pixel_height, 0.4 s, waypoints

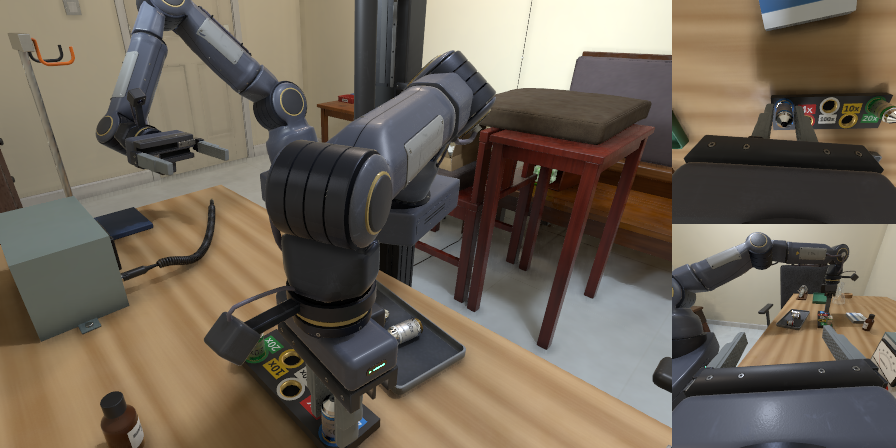R -247 220 695, 83 7 -56, -55 -7 -83, 110. L -6 333 266, 0 100 0, -58 0 82, 29. Camera 370, -1 45 89, 100 1 0

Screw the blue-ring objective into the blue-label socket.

R195159150500500500500 L333414038500477500490
